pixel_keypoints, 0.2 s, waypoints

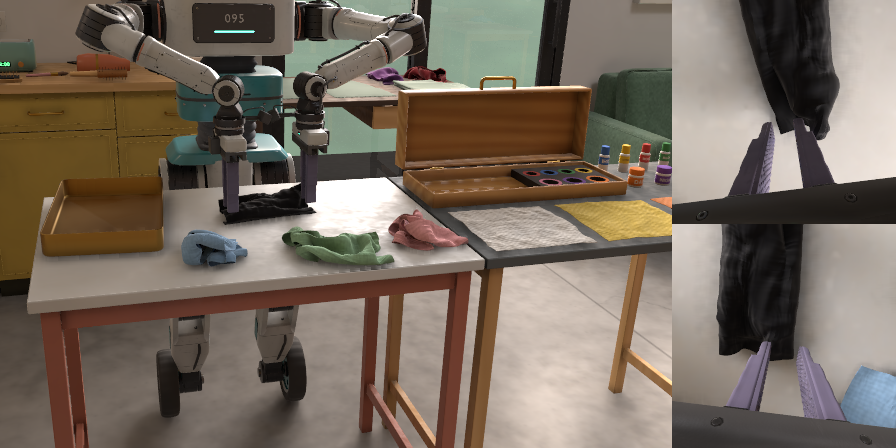R -239 -46 1758, -3 94 35, 33 34 -88, 32. L -66 -68 1835, -3 94 35, -33 -34 88, 24. Base. Camera 618, 3 -94 -35

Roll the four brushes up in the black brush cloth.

R394401502 L472391502469460502474468502 B500500500
